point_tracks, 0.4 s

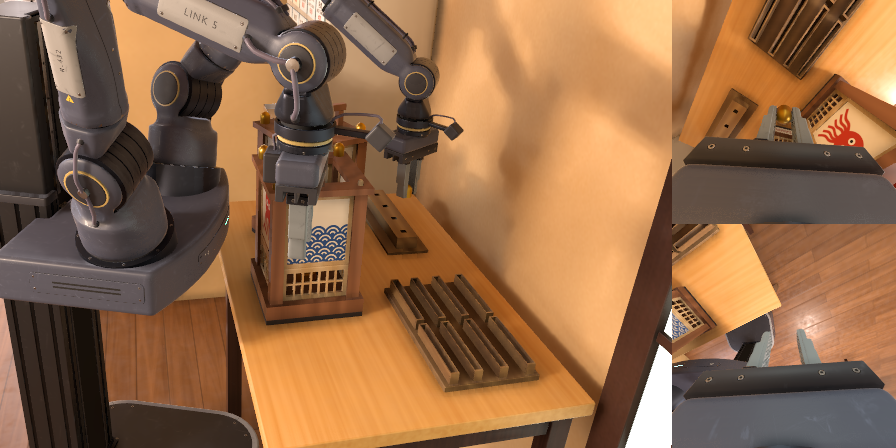R -44 19 840, -6 89 44, -10 43 -89, 36. L 141 -69 1374, -6 89 45, -69 29 -67, 20. Base. Camera 756, 6 -89 -44
0: (303.5, 145.9, 0.787)
1: (302.5, 228.7, 0.865)
2: (295.6, 249.6, 0.815)
10: (412.3, 130.9, 1.321)
11: (399.5, 190.9, 1.361)
12: (412.1, 185.7, 1.387)
base: (0.000, 0.000, 0.000)

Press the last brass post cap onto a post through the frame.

0: (303.3, 145.8, 0.787)
1: (302.3, 228.6, 0.865)
2: (295.4, 249.5, 0.815)
10: (389.5, 101.7, 1.226)
11: (379.7, 165.8, 1.272)
12: (386.6, 163.3, 1.286)
base: (0.000, 0.000, -0.001)
